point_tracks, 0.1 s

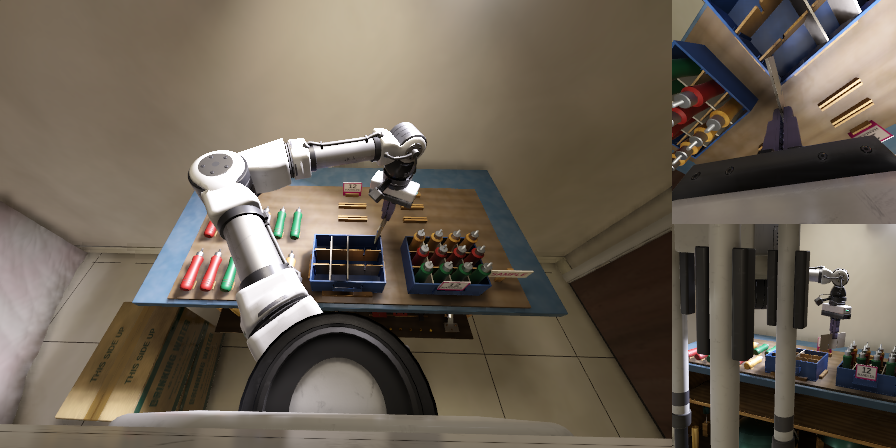R 143 -25 660, -1 65 76, -88 -38 30, 2. Base. Camera 1449, 0 -61 -79
0: (394.6, 180.8, 0.569)
1: (389.4, 215.6, 0.657)
2: (382.1, 212.7, 0.664)
base: (0.000, 0.000, 0.000)

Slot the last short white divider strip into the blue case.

0: (383.6, 193.9, 0.538)
1: (380.0, 228.3, 0.627)
2: (372.5, 226.9, 0.630)
